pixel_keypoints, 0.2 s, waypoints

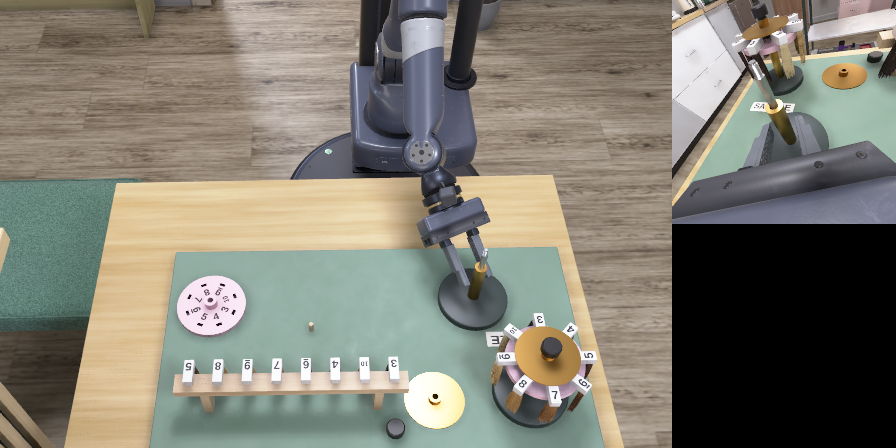R 234 86 1262, 37 93 -7, -90 34 -26, 33. Base. Camera 1144, 0 -60 -80

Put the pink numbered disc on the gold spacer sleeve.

R599462507643549508610569506 B500500500
